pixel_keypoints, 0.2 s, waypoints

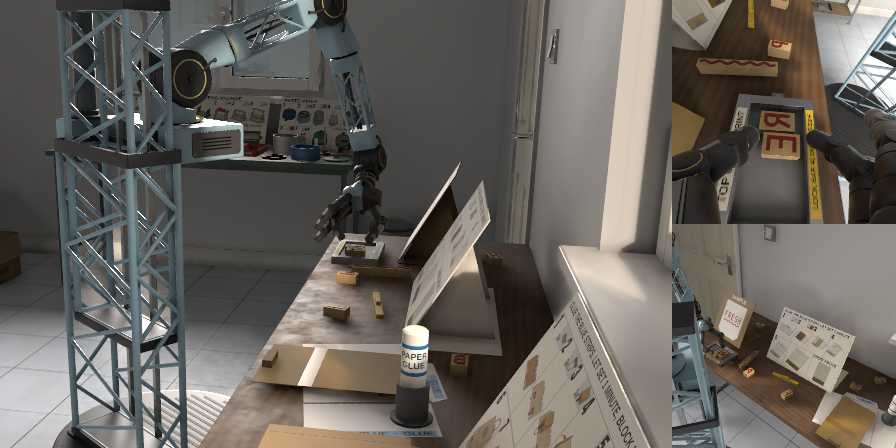R 52 30 2111, -17 79 -58, -98 -11 13, 54, tips 0 -41 175, 30 98 175, 0 36 177, -30 103 173. Base. Camera 581, 2 -97 -23

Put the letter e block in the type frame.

R530444492537498491508493492t500497501i500522486m500506501r500513491 B500500500
